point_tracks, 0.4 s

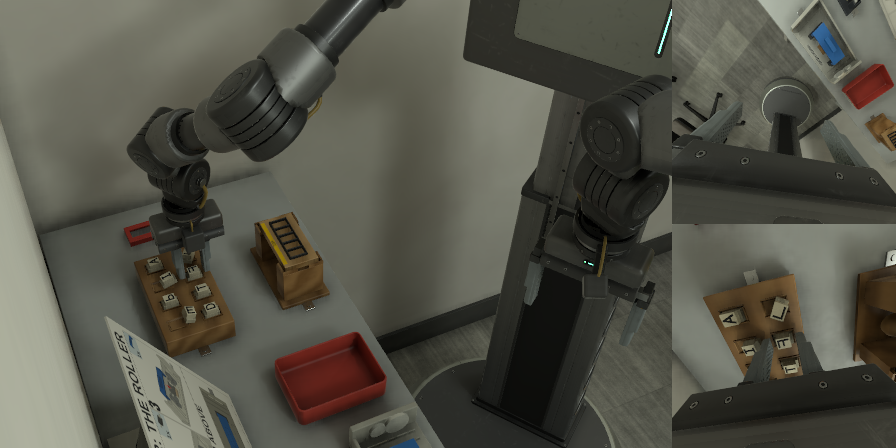R -244 73 1466, -1 73 68, 91 -28 32, 33. L 293 108 1038, -2 73 69, -85 -37 38, 110. Base. Camera 1905, 2 -73 -68
0: (184.3, 213.9, 1.385)
1: (177.0, 270.4, 1.458)
2: (206.7, 261.2, 1.475)
10: (600.0, 241.2, 0.956)
11: (527.4, 290.5, 1.062)
12: (630.1, 334.6, 1.014)
base: (0.000, 0.000, 0.000)

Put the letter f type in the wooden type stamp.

0: (184.4, 214.3, 1.386)
1: (186.3, 267.8, 1.465)
2: (197.6, 264.4, 1.471)
10: (600.3, 241.3, 0.956)
11: (527.6, 290.6, 1.062)
12: (630.4, 334.7, 1.014)
